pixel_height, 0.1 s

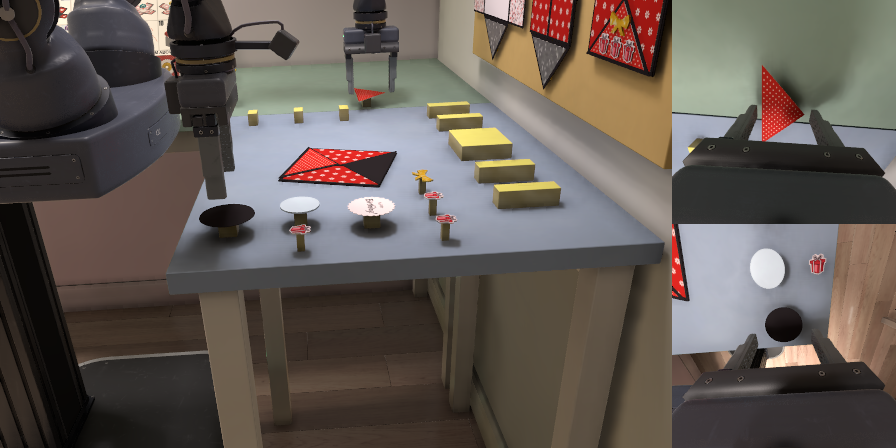R -144 235 642, 0 100 0, 5 0 -100, 78. L 64 274 1251, 0 100 -1, 100 0 6, 76. Camera 313, -2 43 90, 100 4 0

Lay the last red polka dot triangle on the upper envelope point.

R220173078 L370088035500500500500
